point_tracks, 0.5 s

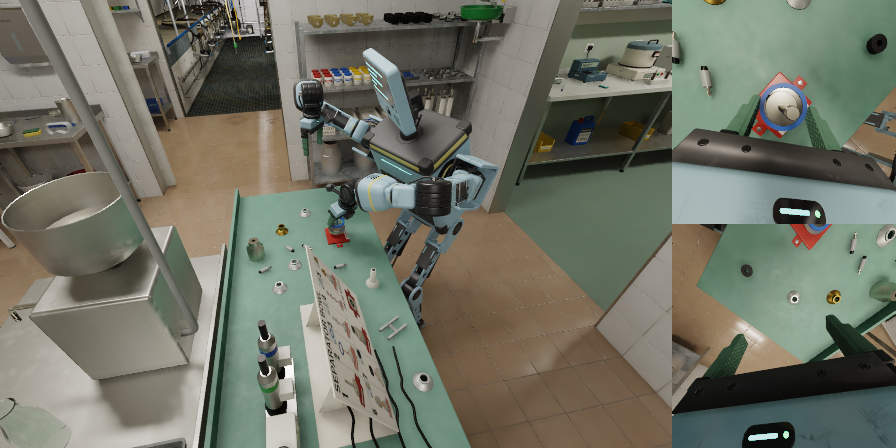R -92 -310 1289, -1 80 60, -39 55 -74, 110. L 5 -17 1285, -27 48 83, 76 -42 49, 64. Base. Camera 875, -2 -78 -62
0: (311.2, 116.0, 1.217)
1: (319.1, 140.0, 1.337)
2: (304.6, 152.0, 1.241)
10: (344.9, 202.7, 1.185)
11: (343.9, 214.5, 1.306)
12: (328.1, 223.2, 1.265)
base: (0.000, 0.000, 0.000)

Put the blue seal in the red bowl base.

0: (311.2, 116.0, 1.217)
1: (319.1, 140.0, 1.337)
2: (304.6, 152.1, 1.241)
10: (345.1, 208.4, 1.200)
11: (343.1, 220.0, 1.318)
12: (329.4, 227.8, 1.282)
